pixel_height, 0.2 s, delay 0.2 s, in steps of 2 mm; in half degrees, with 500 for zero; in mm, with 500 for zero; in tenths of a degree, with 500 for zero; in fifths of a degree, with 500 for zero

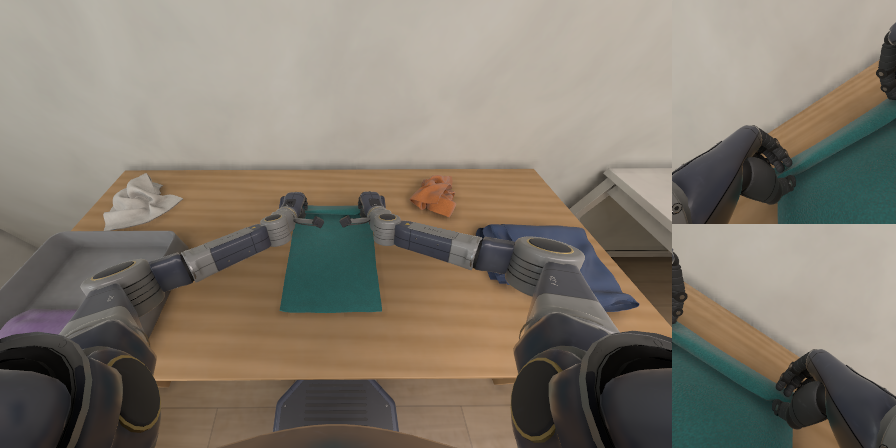R 92 596 531, -11 90 42, -1 -42 91, 11, tips 15 33 124, 21 60 125, 4 59 125, -13 60 122, -28 62 109. L -114 596 528, 11 90 41, -1 42 -91, 11, tips 15 -33 125, 21 -60 126, 4 -59 125, -13 -60 121, -28 -62 109. Base. Head 0 52. Camera 1427, 0 79 62, 100 0 0

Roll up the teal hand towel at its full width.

R361210415477498498506t500496500i500504500m500505500r500505500l500505500 L303211415477502502507t500504500i500495500m500495500r500495500l500496500 B500500500 E501500
